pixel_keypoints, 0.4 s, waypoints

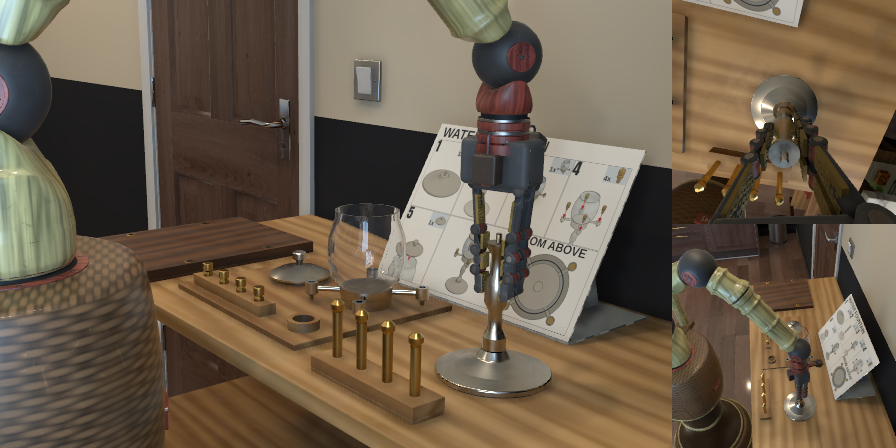R 203 69 1102, 0 97 23, 78 14 -61, 28. Camera 446, 0 -97 -23

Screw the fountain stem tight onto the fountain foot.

R663442500645572509673591490
